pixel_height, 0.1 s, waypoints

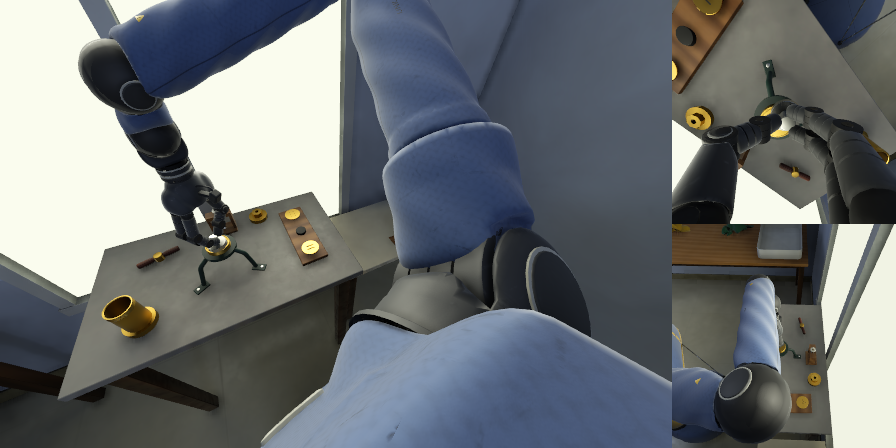R -320 434 392, 1 100 -1, -37 0 -93, 7, tips 0 -15 175, 15 12 177, -15 18 178. Base. Camera 606, 0 71 70, 100 0 0

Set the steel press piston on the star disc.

R211229161501500500493t500516493i500491496m500483493 B500499500
